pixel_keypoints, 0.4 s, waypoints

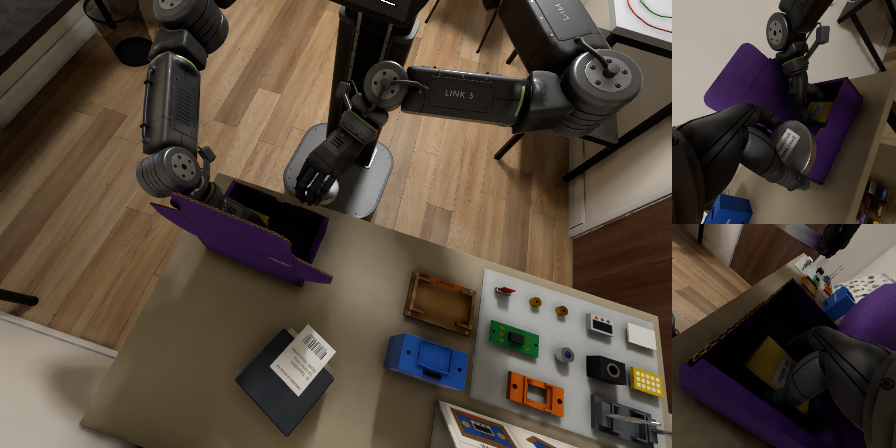R -181 13 652, -10 38 92, 93 37 -5, 50, tips 13 8 105, 18 71 106, 3 71 106, -10 72 102, -24 70 92. L -33 -72 589, -20 60 78, 71 -46 54, 72, tips 13 3 105, 17 -82 105, 4 -83 105, -11 -78 102, -24 -79 90. Base. Camera 653, 10 -39 -92

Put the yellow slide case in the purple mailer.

R402473513395500510429521510t500497500i500504500m500503500r500503500l500501500 L493361500496428493465453507t500490501i499508501m500502500r500500500l500500500 B500500500
